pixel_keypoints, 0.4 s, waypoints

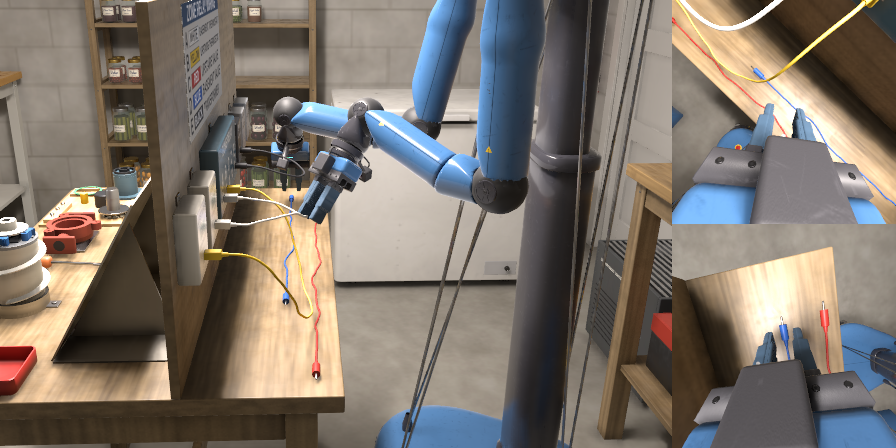R -117 -104 1857, -1 75 66, 100 -1 3, 27. L -48 -21 1389, -49 87 -7, -60 -28 75, 29. Base. Camera 601, 1 -94 -35

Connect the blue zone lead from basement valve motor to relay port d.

R453402506446456506464456506 L504405500
